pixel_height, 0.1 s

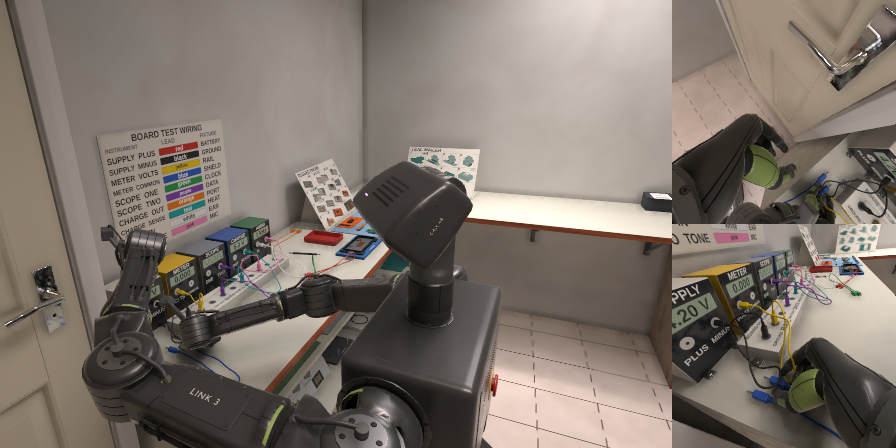R -410 650 964, -61 75 27, 39 -2 92, 10, tips 15 29 125, 15 65 125, 6 44 75, -10 40 66, -21 39 59. L -451 479 804, -6 75 66, 60 -50 63, 10, tips 15 -29 125, 15 -64 125, 7 -43 74, -10 -40 66, -21 -39 60. Base. Camera 665, -1 32 95, 100 2 0

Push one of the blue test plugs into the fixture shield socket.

R187342014500500500493t500505500i501495500m500500500r500500500l500500500 L133318186500500500501t500500500i500500500m500500500r500500500l500500500 B500500500
